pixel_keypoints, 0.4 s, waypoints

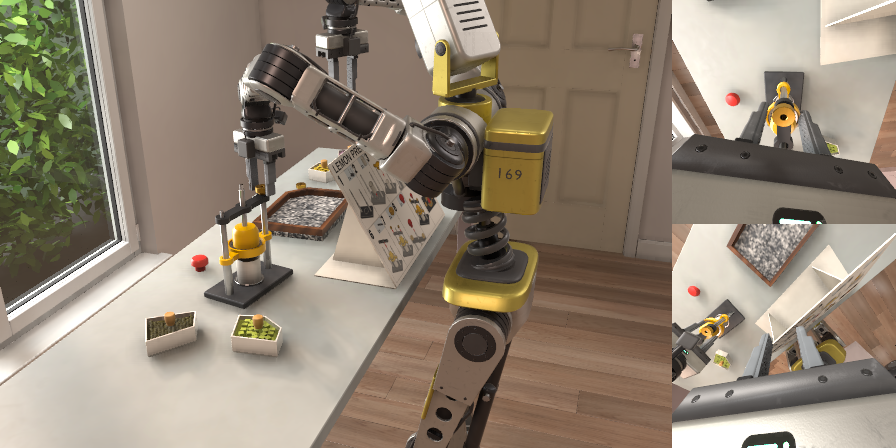R 16 -306 1628, 3 91 41, 81 -26 53, 35. L -158 -79 1557, 3 92 40, 73 26 -64, 43. Base. Camera 1633, -3 -92 -40

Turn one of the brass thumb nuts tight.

R505214500 L422363500439444507412442492 B500500500
